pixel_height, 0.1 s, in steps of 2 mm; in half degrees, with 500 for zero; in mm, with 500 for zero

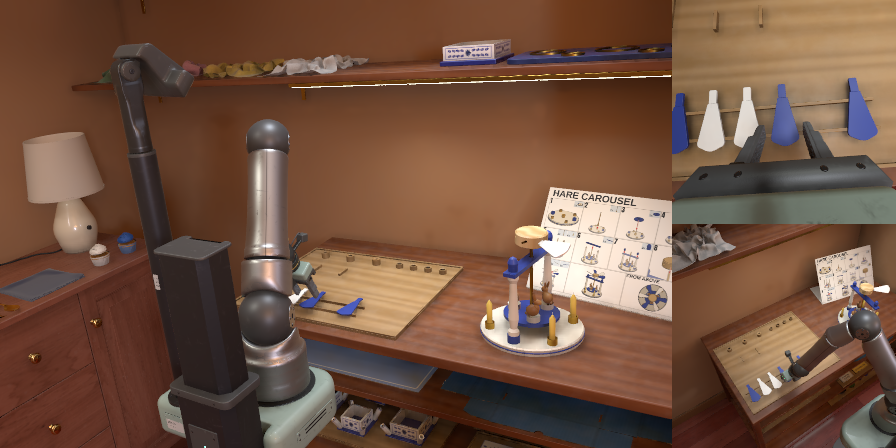R -161 755 1672, 26 87 43, 85 0 -52, 53. Camera 1594, -3 32 95, 100 10 0

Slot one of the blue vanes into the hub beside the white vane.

R308295410
